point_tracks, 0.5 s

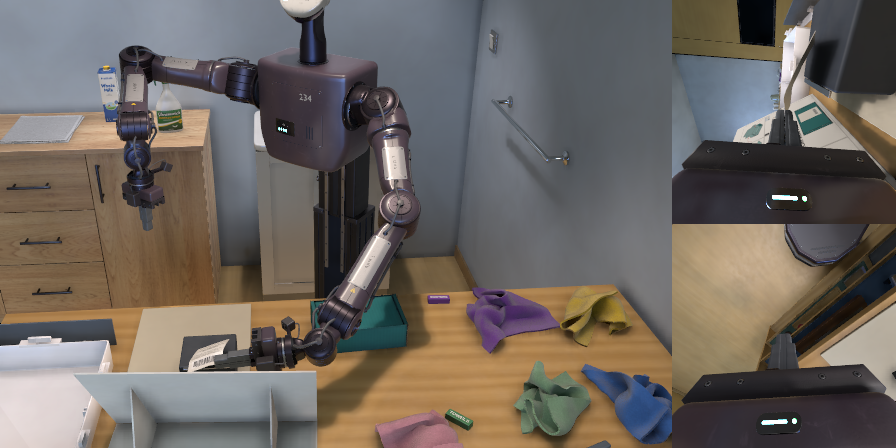R -512 4 1886, 0 88 48, 84 26 -48, 0. L -239 284 1437, -99 13 -1, 11 88 47, 0. Base. Camera 1067, 1 -88 -48
0: (140.8, 184.3, 1.829)
1: (144.0, 223.4, 1.891)
2: (149.2, 225.3, 1.881)
10: (277.2, 352.3, 1.438)
11: (220.6, 364.0, 1.441)
12: (218.8, 356.4, 1.432)
base: (0.000, 0.000, 0.000)

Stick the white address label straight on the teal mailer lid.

0: (141.0, 184.2, 1.829)
1: (144.2, 223.3, 1.891)
2: (149.5, 225.2, 1.881)
10: (278.3, 306.9, 1.460)
11: (224.9, 310.2, 1.488)
12: (223.8, 301.7, 1.482)
